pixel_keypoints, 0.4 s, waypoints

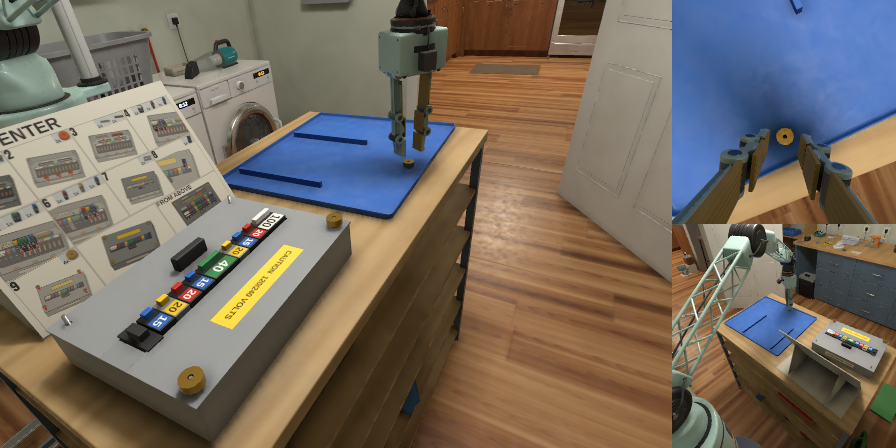R 172 -191 922, 7 84 54, 88 -31 36, 42. Base. Camera 1312, -9 -83 -55

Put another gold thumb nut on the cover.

R572323524561403523581393523
